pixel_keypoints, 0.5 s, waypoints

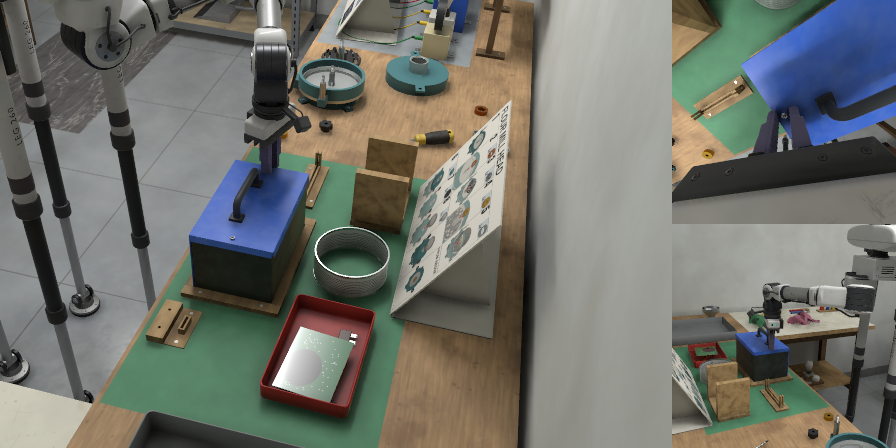R -131 -119 1397, -7 76 64, -48 54 -69, 17. Base. Camera 967, 7 -77 -64

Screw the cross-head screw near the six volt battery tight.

R434332500429403498440416502 B500500500
